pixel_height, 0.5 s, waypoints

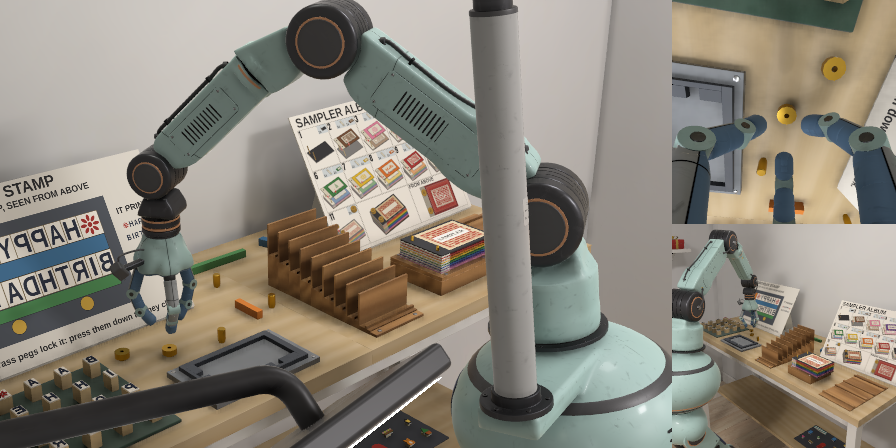R -268 749 1438, 0 100 0, -37 0 93, 36, tips 0 -26 147, 23 13 147, -22 13 147. Base. Camera 821, 0 38 93, 100 -1 0

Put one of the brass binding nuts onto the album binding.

R168345017500492500500t500500500i500500500m500500500
